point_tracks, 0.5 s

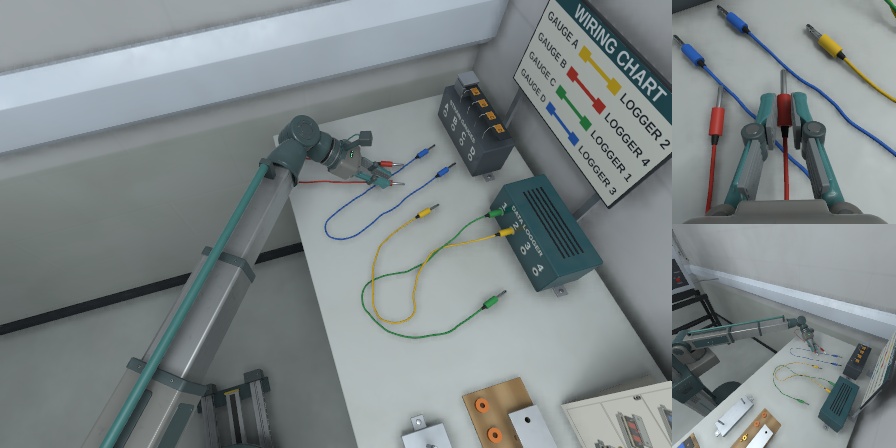R 112 -107 904, 83 34 44, -12 88 -46, 12. Base. Camera 804, -4 -46 -89
0: (340.2, 156.7, 0.852)
1: (382.6, 172.1, 0.912)
2: (381.8, 183.4, 0.897)
base: (0.000, 0.000, 0.000)

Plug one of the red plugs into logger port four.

0: (376.9, 181.5, 0.764)
1: (418.0, 193.8, 0.833)
2: (419.4, 201.7, 0.823)
